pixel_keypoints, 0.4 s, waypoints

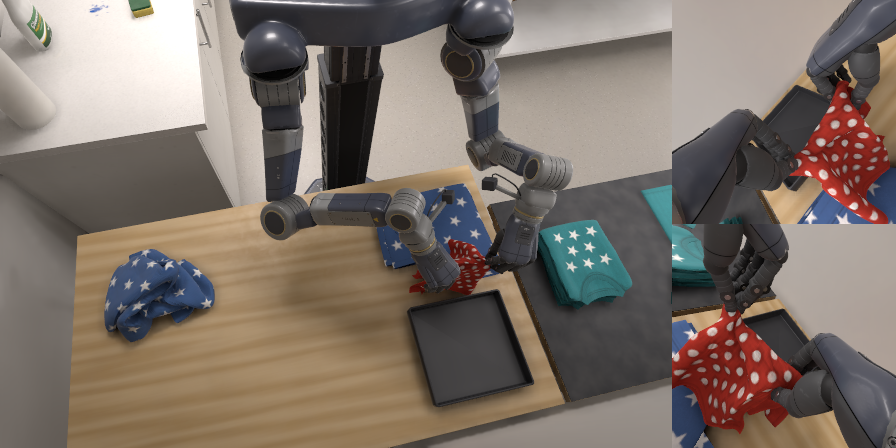R 239 120 925, 9 38 92, 65 67 -34, 0, tips 15 36 125, 21 51 126, 5 50 126, -13 47 121, -27 49 109. L 361 83 913, -11 43 90, 17 -88 44, 0, tips 20 -42 123, 21 -51 126, 8 -50 125, -13 -47 122, -28 -49 109. Base. Camera 1852, 1 -40 -92

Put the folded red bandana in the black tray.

R622654517607656516613665518t506541477i498475487m501486492r500500500l500500500 L691635516663641516663654517t501463478i498524488m497511493r500500500l500500500 B500500500
